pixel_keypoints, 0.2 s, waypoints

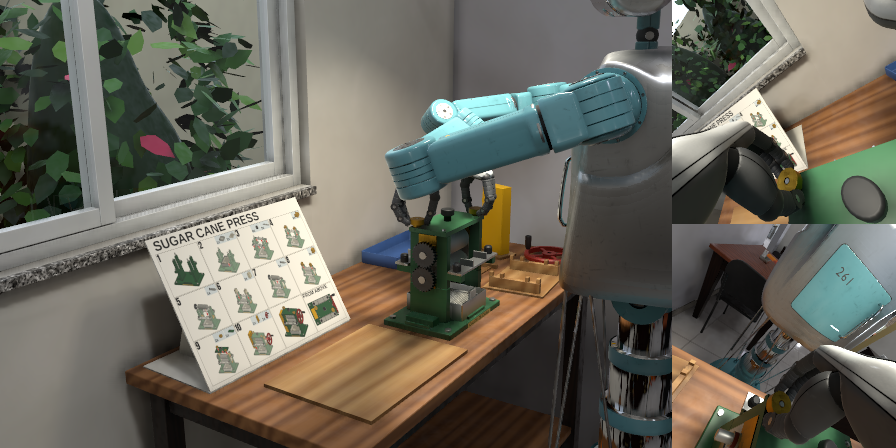R 315 -35 1700, 3 97 26, 63 19 -76, 24, tips 16 27 124, 21 65 125, 4 66 124. L 173 -11 1621, 2 96 26, 97 4 -24, 25, tips 15 -26 124, 21 -65 125, 4 -66 125. Base. Camera 647, -2 -97 -26

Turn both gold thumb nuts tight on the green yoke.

R640397500634474496643477504t505543478i499472488m501487495 L579409500586492501573490499t503471490i499517494m501507497 B500500500
